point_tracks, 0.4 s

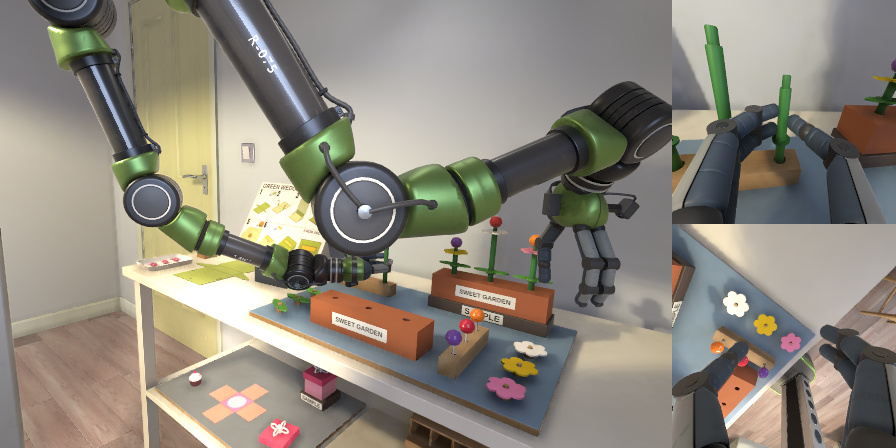R 340 88 558, -3 99 16, 9 16 -98, 79, tips 0 -49 146, 12 47 147, -12 47 147. L 126 98 987, 74 -9 67, 67 14 -73, 8, tips 0 11 146, 12 -13 147, -12 -14 147. Camera 1114, 3 -99 -16
0: (575.2, 201.6, 0.539)
1: (543.7, 272.7, 0.607)
2: (590.2, 294.0, 0.509)
3: (0.000, -0.049, 0.146)
4: (0.012, 0.047, 0.147)
5: (-0.012, 0.047, 0.147)
10: (350.4, 268.2, 0.907)
11: (387.3, 261.7, 0.977)
12: (379.2, 259.4, 0.997)
13: (0.000, 0.011, 0.146)
14: (0.012, -0.013, 0.147)
15: (-0.012, -0.014, 0.147)

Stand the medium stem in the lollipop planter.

0: (575.2, 201.5, 0.539)
1: (543.6, 272.7, 0.607)
2: (590.3, 294.1, 0.509)
4: (0.012, 0.048, 0.147)
5: (-0.012, 0.048, 0.147)
10: (350.9, 257.0, 0.903)
11: (386.8, 251.0, 0.975)
12: (380.9, 249.5, 0.990)
13: (0.000, 0.006, 0.144)
14: (0.012, -0.009, 0.146)
15: (-0.012, -0.009, 0.146)
